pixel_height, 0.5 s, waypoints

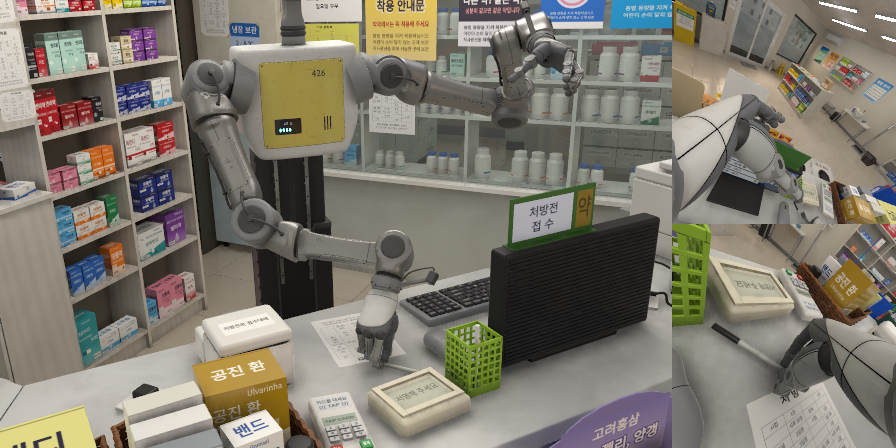R 67 728 1188, 0 100 -1, -46 -1 -89, 0, tips 18 43 122, 19 61 123, 7 47 72, -11 44 64. L 420 199 1427, -60 44 -67, -76 -4 65, 104, tips 9 10 133, 25 -112 135, 7 -113 135, -11 -113 131. Camera 732, -1 34 94, 100 4 0

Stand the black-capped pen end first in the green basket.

R381358014500500500500t501504498i501495498m500501498r500501499 L539077532500500500500
